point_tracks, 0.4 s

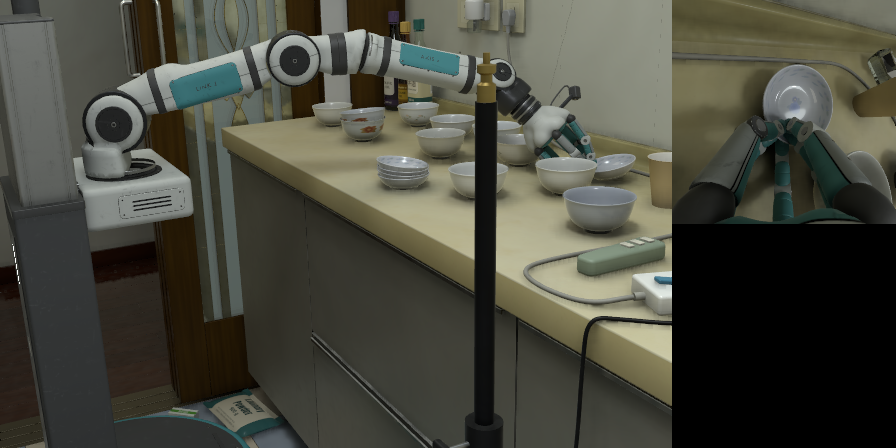R 498 -114 1664, 72 69 -5, -51 49 -71, 4, tips 0 -6 145, 7 0 148, 2 9 147, -11 11 144, -14 -4 145. Base. Camera 695, -5 -95 -30
0: (541.6, 124.3, 1.670)
1: (588.0, 162.9, 1.672)
2: (584.3, 168.2, 1.656)
3: (0.000, -0.006, 0.145)
4: (0.007, 0.000, 0.148)
5: (0.002, 0.009, 0.147)
6: (-0.011, 0.011, 0.144)
7: (-0.014, -0.004, 0.145)
base: (0.000, 0.000, 0.000)

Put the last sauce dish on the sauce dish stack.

0: (541.1, 123.7, 1.670)
1: (587.6, 162.2, 1.673)
2: (583.8, 167.6, 1.655)
3: (0.000, 0.008, 0.136)
4: (-0.018, 0.006, 0.128)
5: (-0.010, -0.015, 0.128)
6: (0.003, -0.004, 0.132)
7: (0.005, 0.001, 0.132)
